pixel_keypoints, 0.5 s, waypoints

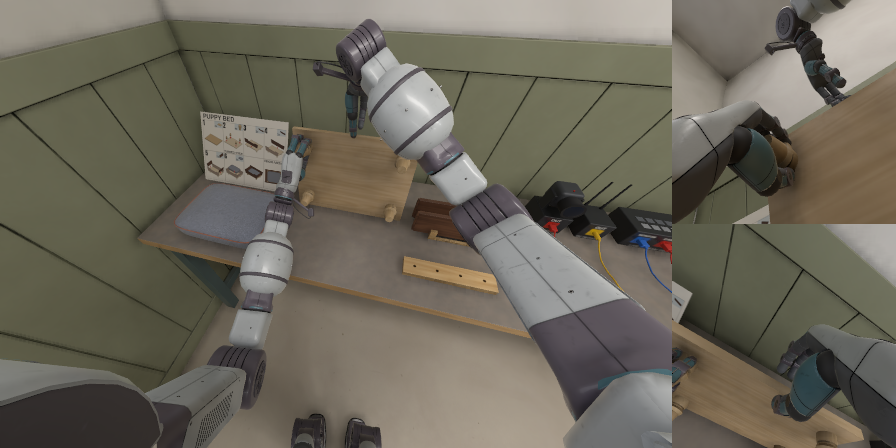R 63 -312 721, 0 65 76, 25 -74 63, 39, tips 21 28 153, 34 87 155, 9 88 154. L -110 -261 797, 25 -72 65, -1 67 75, 36, tips 21 -34 152, 35 -90 155, 8 -91 156. Base. Head 5 50. Camera 1526, 0 -64 -76

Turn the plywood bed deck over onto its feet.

R521316577516378561519370552t500507500i500492500m500492500 L457420511470399502469383515t505468489i496524494m500524490 B500500500 E504500
